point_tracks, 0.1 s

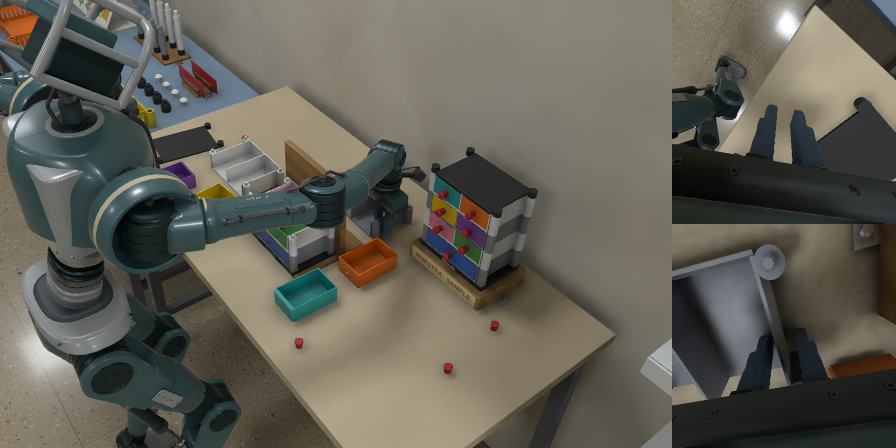R 114 5 1618, -1 75 66, 58 55 -61, 26. L -565 -210 1780, -2 76 65, 52 -55 66, 16. Base. Camera 1088, 2 -75 -66
0: (385.4, 185.8, 1.539)
1: (376.3, 219.8, 1.632)
2: (388.1, 230.3, 1.604)
10: (113.8, 104.5, 1.702)
11: (127.3, 140.8, 1.792)
12: (117.4, 147.2, 1.768)
base: (0.000, 0.000, 0.000)

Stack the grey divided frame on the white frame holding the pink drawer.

0: (385.4, 185.8, 1.539)
1: (379.6, 222.7, 1.624)
2: (384.7, 227.3, 1.612)
